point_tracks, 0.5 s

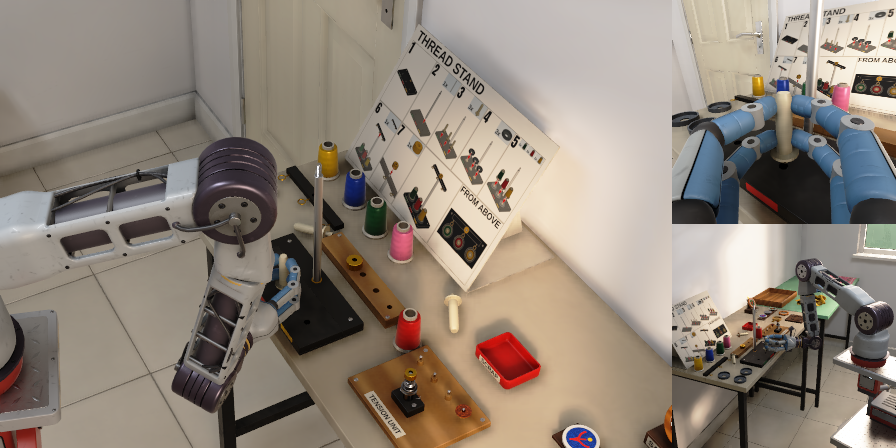R -88 78 1848, 44 -63 64, 90 29 -32, 9, tips 18 -12 145, 18 13 146, -18 12 146, -18 -13 145. Camera 1363, 3 -75 -66
0: (245.8, 320.1, 1.771)
1: (273.7, 267.4, 1.853)
2: (289.1, 272.7, 1.843)
3: (0.018, -0.012, 0.145)
4: (0.018, 0.013, 0.146)
5: (-0.018, 0.012, 0.146)
6: (-0.018, -0.013, 0.145)

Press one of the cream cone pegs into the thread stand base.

0: (246.6, 323.4, 1.784)
1: (276.6, 271.7, 1.863)
2: (287.2, 275.4, 1.857)
3: (0.018, 0.016, 0.128)
4: (0.018, -0.027, 0.119)
5: (-0.018, -0.028, 0.120)
6: (-0.018, 0.027, 0.119)
